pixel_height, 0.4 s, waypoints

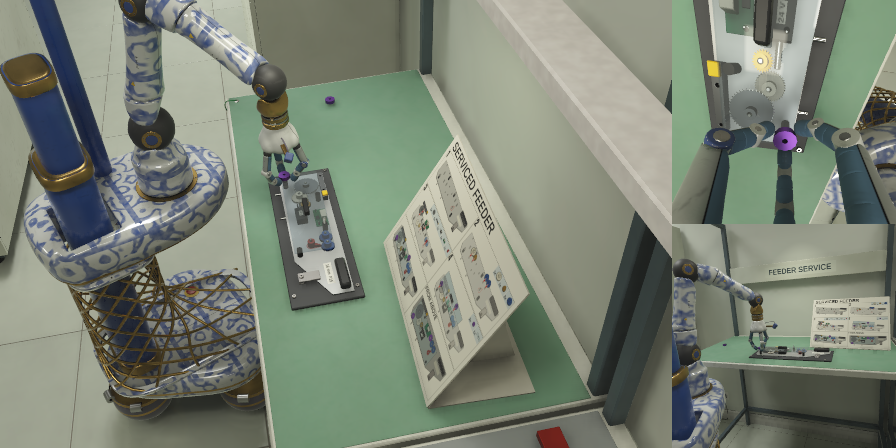R -188 1043 1330, 2 100 2, -98 1 20, 27, tips 0 -21 146, 19 11 146, -19 12 146. Base. Camera 1093, -4 67 74, 100 7 0

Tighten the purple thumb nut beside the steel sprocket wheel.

R284174049499477501510t500494501i504503501m496501500 B500501500
